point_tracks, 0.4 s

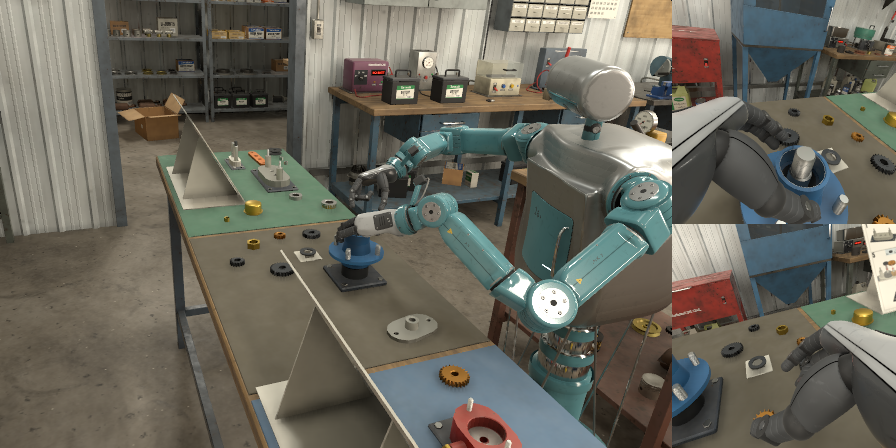R 83 -50 1485, -18 88 -44, -98 -12 15, 41, tips 15 8 125, 16 85 125, 6 44 75. L 55 21 1282, -27 30 92, 95 -7 30, 75, tips 15 -2 125, 21 -92 126, 4 -92 126. Base. Camera 657, 6 -91 -40
0: (372.4, 166.9, 1.537)
1: (377.1, 205.7, 1.481)
2: (354.6, 203.0, 1.490)
3: (0.015, 0.008, 0.125)
4: (0.016, 0.085, 0.125)
5: (0.006, 0.044, 0.075)
10: (375.9, 216.4, 1.172)
11: (377.6, 230.7, 1.297)
12: (339.2, 233.8, 1.268)
13: (0.015, -0.002, 0.125)
14: (0.021, -0.092, 0.126)
15: (0.004, -0.092, 0.126)
base: (0.000, 0.000, 0.000)

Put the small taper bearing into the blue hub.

0: (375.2, 162.9, 1.610)
1: (370.4, 199.4, 1.553)
2: (350.5, 194.9, 1.578)
5: (0.006, 0.044, 0.074)
10: (394.8, 206.7, 1.101)
11: (390.5, 222.9, 1.224)
12: (356.1, 226.0, 1.197)
13: (0.015, -0.012, 0.125)
14: (0.021, -0.085, 0.126)
15: (0.004, -0.087, 0.126)
